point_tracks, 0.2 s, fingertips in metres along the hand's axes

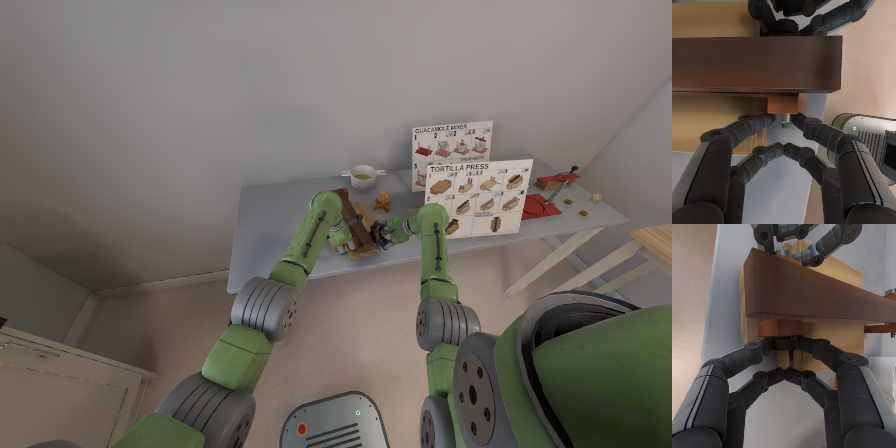R 160 48 855, -47 25 85, -27 -95 13, 21, tips 18 -17 146, 18 19 146, -18 6 141, -18 -6 141. L 38 80 825, 27 52 81, 34 74 -59, 19, tips 18 16 147, 18 -19 146, -18 -6 143, -18 6 143. Base. Camera 730, 0 -68 -74
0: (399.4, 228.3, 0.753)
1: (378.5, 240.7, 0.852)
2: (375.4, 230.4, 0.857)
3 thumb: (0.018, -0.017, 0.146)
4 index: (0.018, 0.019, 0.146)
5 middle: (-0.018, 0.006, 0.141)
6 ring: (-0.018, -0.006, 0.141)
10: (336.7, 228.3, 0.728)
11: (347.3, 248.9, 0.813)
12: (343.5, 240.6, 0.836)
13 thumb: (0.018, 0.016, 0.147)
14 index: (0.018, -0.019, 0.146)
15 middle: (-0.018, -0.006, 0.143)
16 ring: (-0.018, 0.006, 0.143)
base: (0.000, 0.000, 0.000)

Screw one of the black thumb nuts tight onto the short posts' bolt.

0: (395.0, 217.9, 0.765)
1: (378.5, 238.5, 0.850)
2: (375.8, 232.9, 0.861)
3 thumb: (0.018, 0.010, 0.132)
4 index: (0.018, -0.019, 0.126)
5 middle: (-0.018, -0.017, 0.127)
6 ring: (-0.018, 0.017, 0.127)
10: (336.6, 228.3, 0.728)
11: (346.4, 247.2, 0.818)
12: (344.1, 242.1, 0.832)
13 thumb: (0.018, 0.005, 0.143)
14 index: (0.021, -0.004, 0.140)
15 middle: (-0.018, -0.002, 0.141)
16 ring: (-0.018, 0.002, 0.141)
